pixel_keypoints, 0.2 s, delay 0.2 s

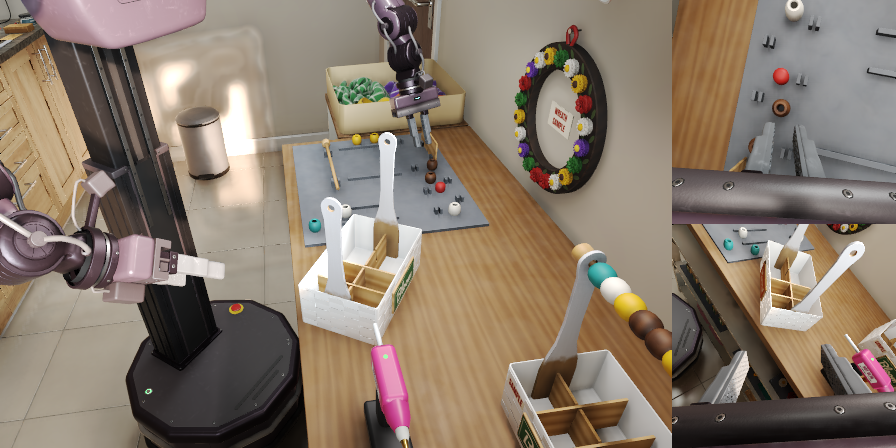R -187 67 648, 63 20 75, 78 -18 -60, 74. L 216 -209 1221, 25 92 29, -95 29 -11, 19. Base. Camera 656, -5 -82 -57

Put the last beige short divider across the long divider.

R271553501 L588279575584350568598347568 B500500500
